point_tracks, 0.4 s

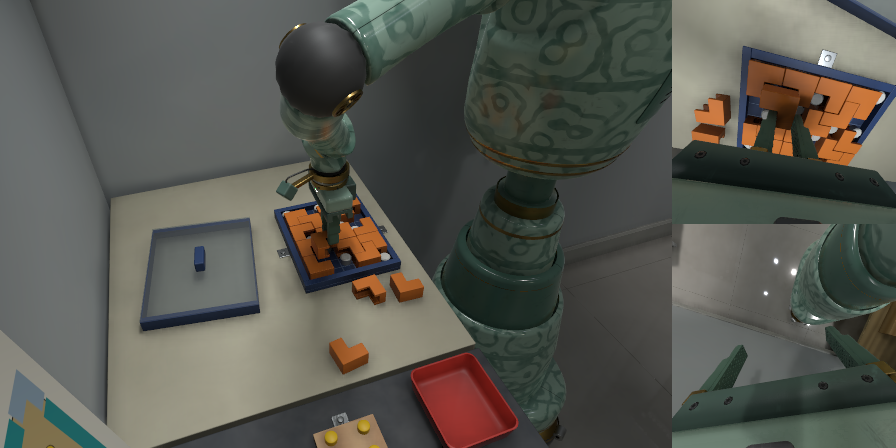R 480 -234 1269, 19 87 46, -65 46 -61, 110. L -11 17 909, 1 77 64, -33 -60 72, 22. Base. Camera 1410, 0 -77 -64
0: (515.3, 89.8, 1.213)
1: (525.7, 126.5, 1.308)
2: (505.2, 143.7, 1.229)
10: (328.4, 179.9, 0.832)
11: (326.0, 225.2, 0.924)
12: (333.1, 238.7, 0.894)
base: (0.000, 0.000, 0.000)

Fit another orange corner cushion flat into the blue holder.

0: (515.3, 89.8, 1.213)
1: (525.7, 126.5, 1.308)
2: (505.2, 143.6, 1.229)
10: (328.7, 189.2, 0.844)
11: (326.5, 233.4, 0.935)
12: (333.0, 246.3, 0.907)
